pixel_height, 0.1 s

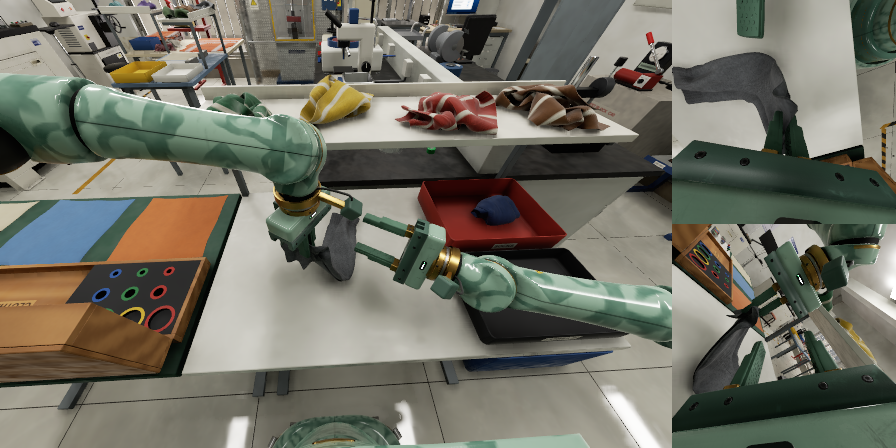R 55 317 260, -90 -6 43, 19 -95 26, 55. L -56 357 257, 0 100 0, -52 0 -86, 6. Base. Head -3 48. Camera 506, 0 74 67, 100 0 0

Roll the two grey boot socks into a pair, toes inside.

R366232195466500521500 L306247150500500500498 B500500500 E499500
